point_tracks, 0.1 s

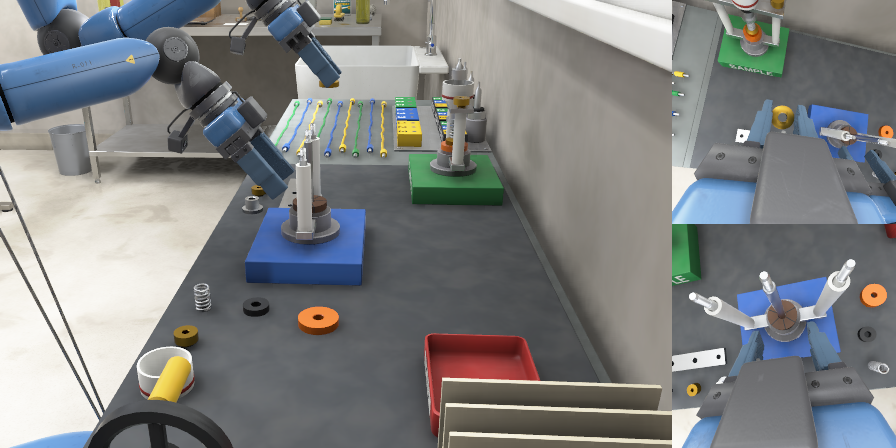R -83 -66 946, 63 73 26, -7 39 -92, 64. L -10 -248 1086, 63 73 27, -6 39 -92, 33. Base. Camera 1288, -1 -92 -39
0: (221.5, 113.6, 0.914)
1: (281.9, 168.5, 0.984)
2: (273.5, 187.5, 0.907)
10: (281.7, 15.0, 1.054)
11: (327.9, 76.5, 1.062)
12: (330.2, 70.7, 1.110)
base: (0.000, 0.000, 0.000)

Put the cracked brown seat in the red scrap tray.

0: (222.0, 113.2, 0.915)
1: (282.2, 168.2, 0.985)
2: (273.8, 187.1, 0.908)
10: (282.0, 15.1, 1.055)
11: (328.4, 76.1, 1.066)
12: (330.3, 71.3, 1.107)
